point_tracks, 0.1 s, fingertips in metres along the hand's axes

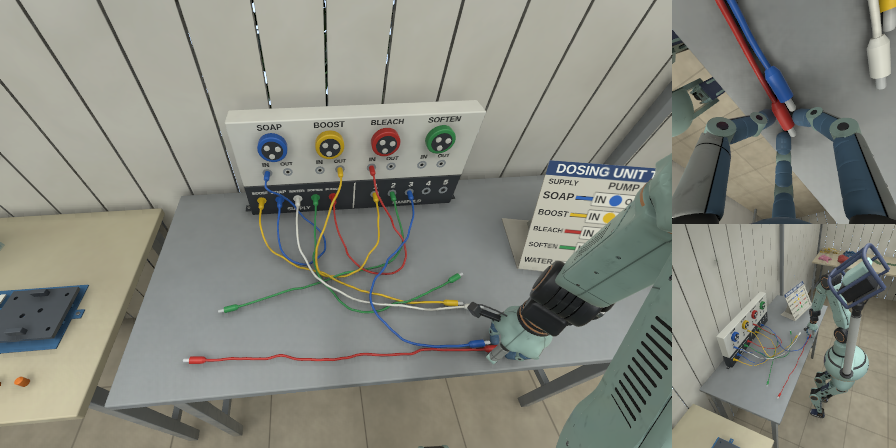R 350 268 644, 1 66 76, 82 -44 38, 22, tips 0 -19 147, 17 10 147, -17 9 147. Base. Head -6 49. Camera 676, 0 -66 -75
0: (525.3, 326.2, 0.553)
1: (492.7, 354.5, 0.636)
2: (504.8, 342.7, 0.652)
3 thumb: (0.000, -0.019, 0.147)
4 index: (0.017, 0.010, 0.147)
5 middle: (-0.017, 0.009, 0.147)
base: (0.000, 0.000, 0.000)
head: (-0.102, 0.851)

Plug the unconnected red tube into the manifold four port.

0: (524.2, 325.8, 0.556)
1: (493.2, 352.8, 0.641)
2: (502.9, 343.3, 0.653)
3 thumb: (0.000, -0.015, 0.147)
4 index: (0.013, 0.008, 0.147)
5 middle: (-0.012, 0.007, 0.147)
